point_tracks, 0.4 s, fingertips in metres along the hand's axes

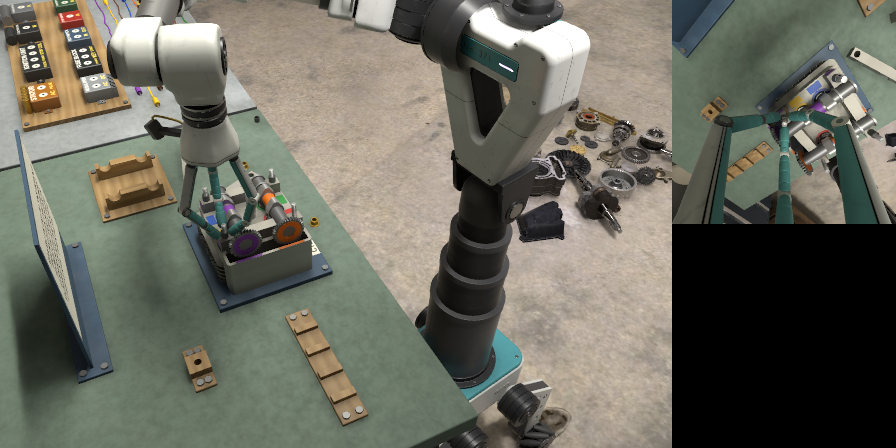R -176 6 967, 0 74 67, 70 -48 53, 15, tips 0 -13 199, 12 7 199, -12 8 199. Camera 777, 0 -74 -68
0: (212.2, 165.6, 0.886)
1: (213.3, 232.6, 0.957)
2: (231.1, 221.8, 0.976)
3 thumb: (0.000, -0.013, 0.199)
4 index: (0.012, 0.007, 0.199)
5 middle: (-0.012, 0.008, 0.199)

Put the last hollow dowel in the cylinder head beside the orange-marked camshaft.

0: (211.0, 146.8, 0.874)
1: (211.0, 216.8, 0.944)
2: (231.2, 204.8, 0.965)
3 thumb: (0.000, -0.016, 0.199)
4 index: (0.014, 0.008, 0.199)
5 middle: (-0.013, 0.008, 0.199)
